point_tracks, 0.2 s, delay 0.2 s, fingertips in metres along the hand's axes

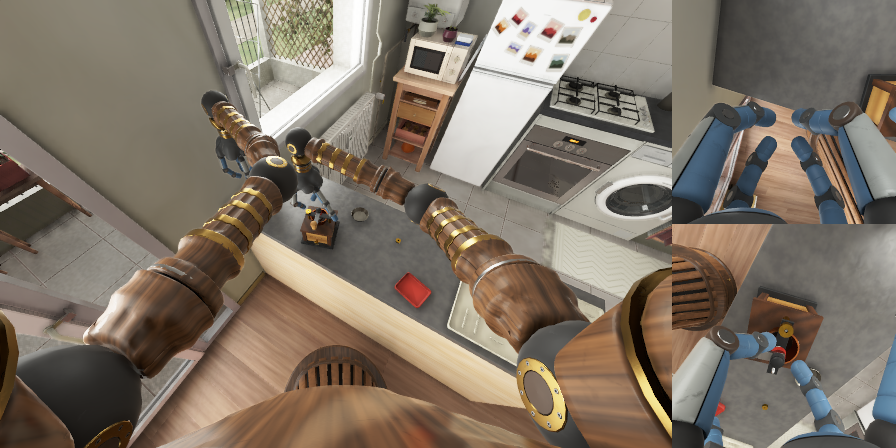R -113 -91 945, 0 57 82, 66 -62 42, 33, tips 0 -27 179, 146 0 157, 0 26 179, -146 0 158. L -378 -217 972, 0 56 83, 84 -45 31, 33, tips 0 26 179, 27 0 179, 0 -27 179, -27 0 179. Base. Camera 1865, 0 -56 -83
0: (303.8, 179.1, 0.846)
1: (302.4, 204.4, 0.934)
2: (311.8, 196.8, 0.957)
3 thumb: (0.000, -0.027, 0.179)
4 index: (0.146, 0.000, 0.157)
5 middle: (0.000, 0.026, 0.179)
6 ring: (-0.146, 0.000, 0.158)
10: (233.6, 146.8, 0.873)
11: (250.1, 168.3, 0.980)
12: (237.8, 173.3, 0.964)
13 thumb: (0.000, 0.026, 0.179)
14 index: (0.027, 0.000, 0.179)
15 middle: (0.000, -0.027, 0.179)
16 ring: (-0.027, 0.000, 0.179)
base: (0.000, 0.000, 0.000)

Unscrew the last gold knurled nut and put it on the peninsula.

0: (303.1, 182.4, 0.861)
1: (301.7, 206.8, 0.950)
2: (311.1, 199.2, 0.972)
3 thumb: (0.000, -0.026, 0.179)
5 middle: (0.000, 0.027, 0.179)
10: (233.8, 146.7, 0.872)
11: (250.2, 168.3, 0.980)
12: (237.9, 173.2, 0.963)
13 thumb: (0.000, 0.027, 0.179)
14 index: (0.027, 0.000, 0.178)
15 middle: (0.000, -0.027, 0.178)
